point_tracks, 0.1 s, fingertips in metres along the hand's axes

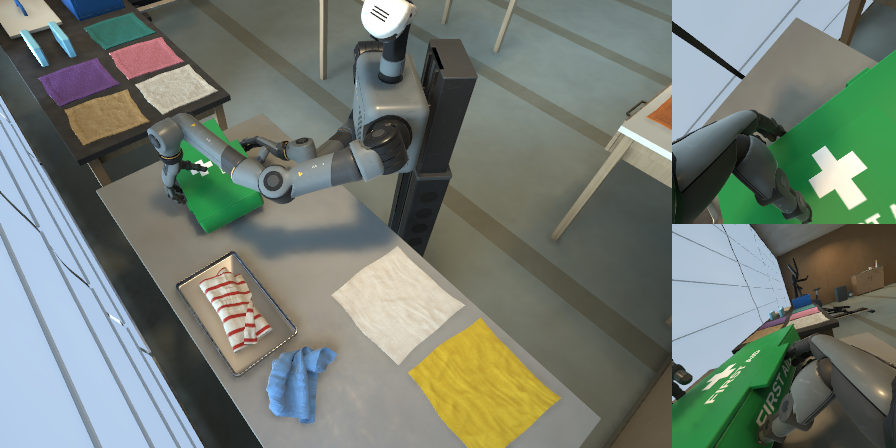R -312 -223 1450, -81 55 20, -44 -80 41, 96, tips 17 -11 122, 29 103 124, 6 105 125, -18 105 121. L -464 -135 1355, 47 27 84, 73 -66 -19, 96, tips 17 13 122, 28 -98 125, 6 -106 124, -18 -107 121. Base. Camera 1106, 3 -60 -80
0: (271.4, 137.4, 1.426)
1: (250.0, 170.7, 1.427)
2: (238.1, 145.6, 1.474)
3 thumb: (0.017, -0.011, 0.122)
4 index: (0.029, 0.103, 0.124)
5 middle: (0.006, 0.105, 0.125)
6 ring: (-0.018, 0.105, 0.121)
10: (159.4, 166.6, 1.254)
11: (202.0, 168.4, 1.344)
12: (178.1, 193.0, 1.366)
13 thumb: (0.017, 0.013, 0.122)
14 index: (0.028, -0.098, 0.125)
15 middle: (0.006, -0.106, 0.124)
16 ring: (-0.018, -0.107, 0.121)
base: (0.000, 0.000, 0.000)

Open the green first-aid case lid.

0: (271.0, 137.6, 1.424)
1: (248.5, 169.0, 1.429)
2: (238.3, 146.6, 1.469)
3 thumb: (0.018, -0.007, 0.123)
4 index: (0.029, 0.098, 0.125)
5 middle: (0.006, 0.106, 0.125)
10: (159.8, 166.8, 1.254)
11: (202.4, 168.5, 1.344)
12: (178.6, 193.2, 1.366)
14 index: (0.027, -0.092, 0.126)
15 middle: (0.006, -0.107, 0.124)
16 ring: (-0.018, -0.106, 0.122)
